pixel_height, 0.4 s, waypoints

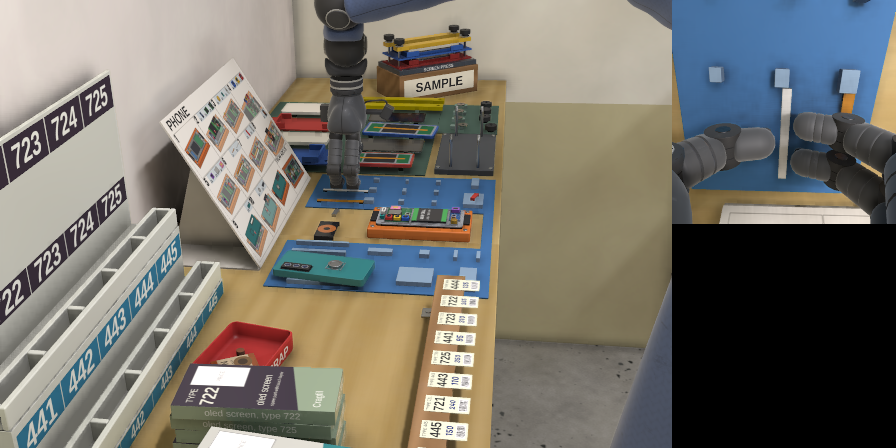R 2 639 1595, -1 100 -2, -19 -2 -98, 12, tips 0 -18 159, 15 16 160, -15 16 160. Camera 657, -1 41 91, 100 4 0

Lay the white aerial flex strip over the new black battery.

R347189004i500500499m500500500
